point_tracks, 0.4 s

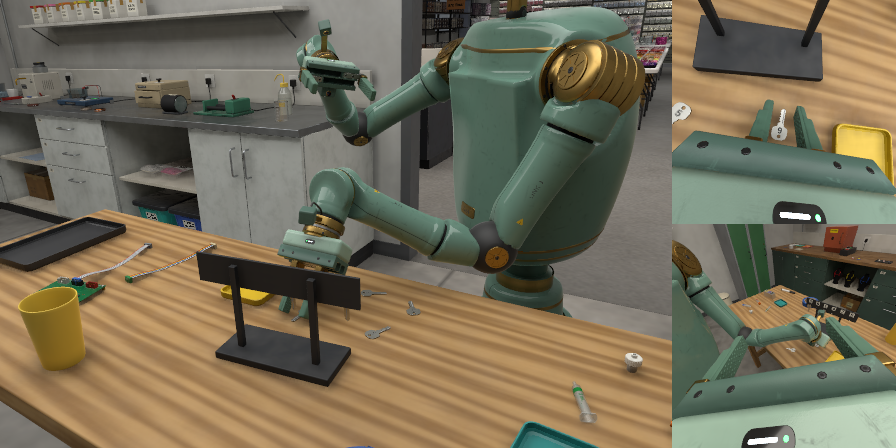R 14 -260 996, 27 57 -78, -94 -2 -35, 110. L -65 135 824, -31 92 -23, -84 -16 52, 30. Camera 436, -4 -93 -35
0: (325.9, 68.8, 1.089)
1: (372.4, 93.2, 1.018)
2: (310.1, 85.5, 0.973)
10: (318.8, 237.8, 0.852)
11: (282.6, 303.2, 0.837)
12: (307.3, 310.7, 0.811)

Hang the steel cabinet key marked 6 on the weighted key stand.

0: (325.9, 68.8, 1.089)
1: (372.4, 93.2, 1.018)
2: (310.1, 85.4, 0.973)
10: (318.9, 241.8, 0.855)
11: (282.7, 307.0, 0.840)
12: (307.4, 314.6, 0.814)
